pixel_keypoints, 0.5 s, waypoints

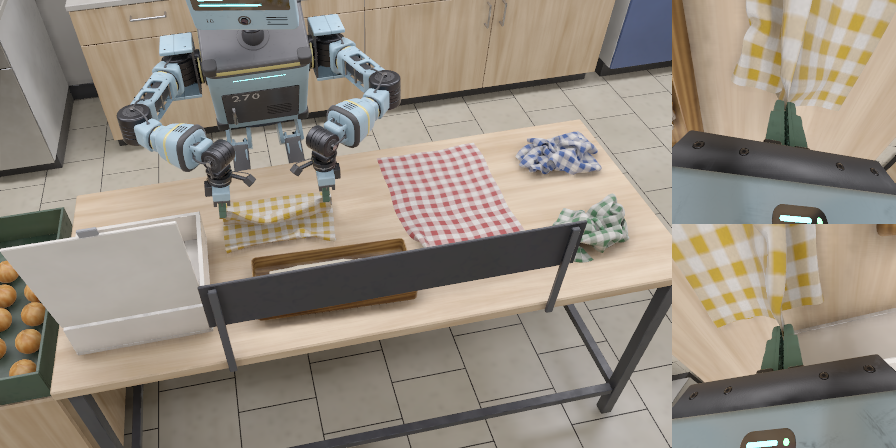R -330 -34 1849, -7 72 69, 17 69 -70, 3. L -30 -81 1887, 3 70 71, -14 -70 70, 2. Base. Camera 1386, -3 -70 -71

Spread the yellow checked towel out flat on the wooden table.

R376404502384448502384452505 L484380502486425501487429504 B500500500
